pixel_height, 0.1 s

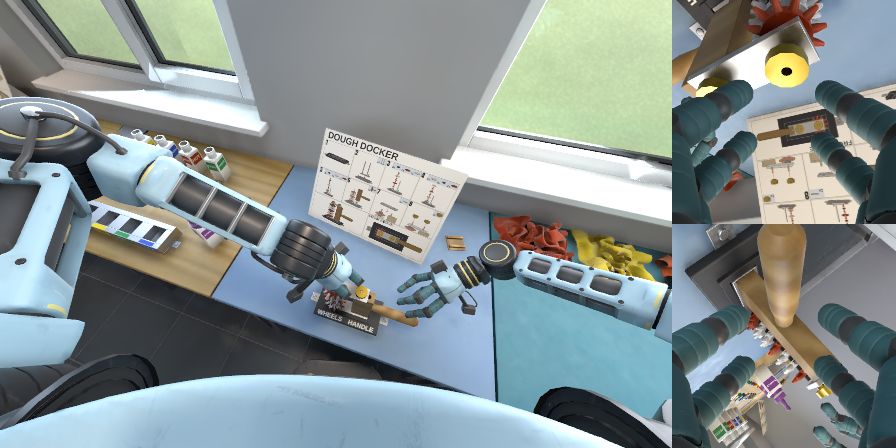R 172 581 170, -79 57 -22, -26 -64 -72, 39, tips 18 -28 131, 19 28 131, -19 28 131, -19 -27 131. L 12 497 206, 27 93 23, -64 0 76, 35, tips 19 26 131, 19 -26 131, -19 -26 131, -19 26 131. Base. Camera 707, 0 83 56, 100 0 0

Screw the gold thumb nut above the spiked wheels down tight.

R405300126500500500499t500500500i500500500m500500500r500500500 L340272209500500500499t500500500i500500500m500500500r500500500
